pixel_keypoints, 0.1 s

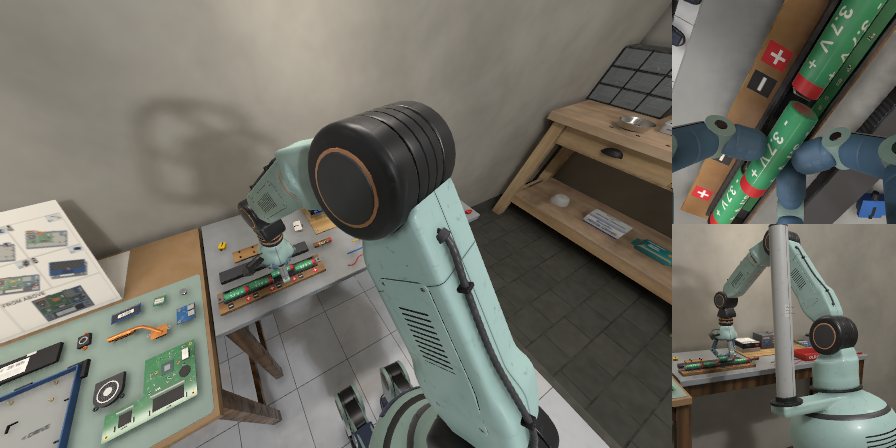R -161 138 673, 0 68 73, -45 -65 61, 14, tips 0 -20 132, 8 9 129, -7 9 129. Camera 625, 0 -68 -73

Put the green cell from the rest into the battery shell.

R439535510448574515445566503t500508496i498494496m503494496
